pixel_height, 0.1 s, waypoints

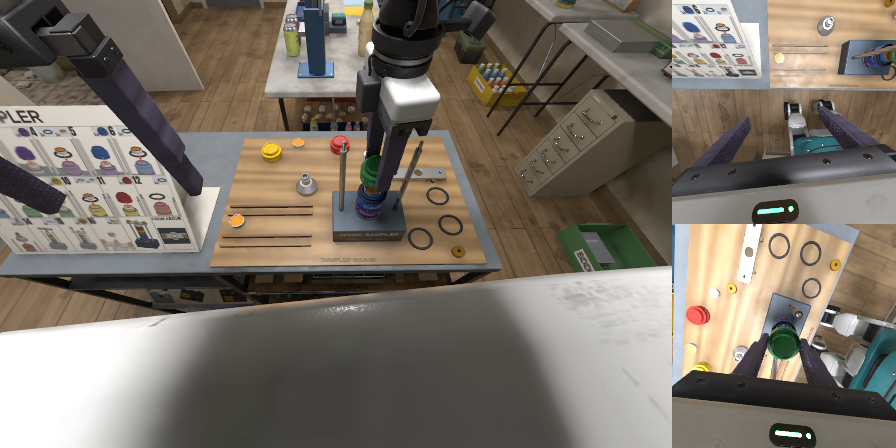R 73 294 278, 1 100 0, 18 0 -98, 57. L -219 180 144, 0 100 0, 99 0 17, 128. Base. Head -6 60. Camera 487, 0 87 50, 100 0 0

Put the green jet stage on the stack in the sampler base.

R375176177500500500494 L118188308 B500500500 E501498
